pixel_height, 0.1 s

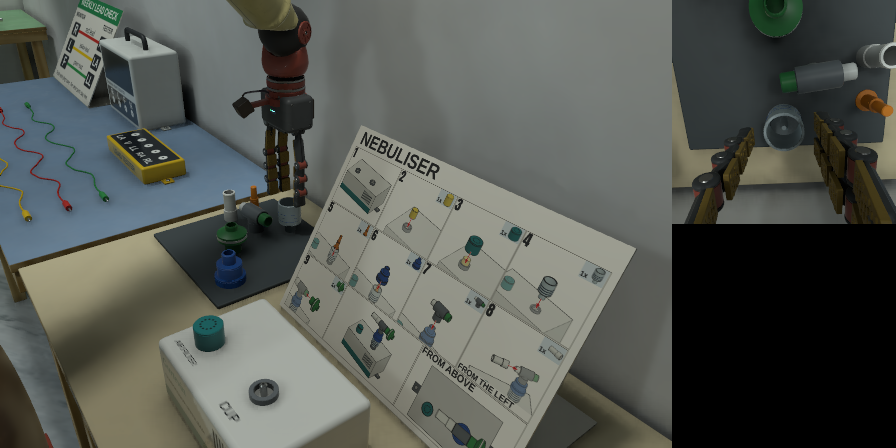R -80 455 942, 0 100 -1, -59 0 81, 58. Camera 550, 1 49 87, 100 -1 0

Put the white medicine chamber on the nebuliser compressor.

R288201067500500500500
